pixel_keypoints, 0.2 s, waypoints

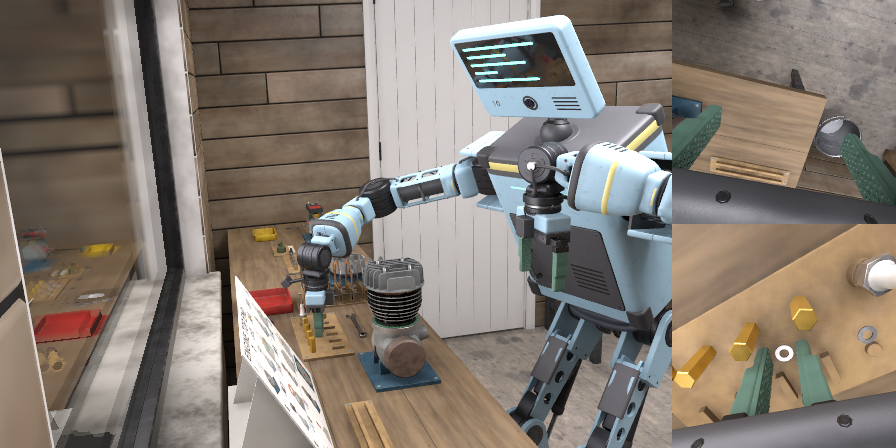R -45 287 1658, 6 97 23, 8 -24 97, 23. L 380 93 1140, 5 97 24, 19 22 -96, 110. Base. Camera 672, -6 -97 -23

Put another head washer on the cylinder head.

R480595500482660507483655494 L704480500 B500500500
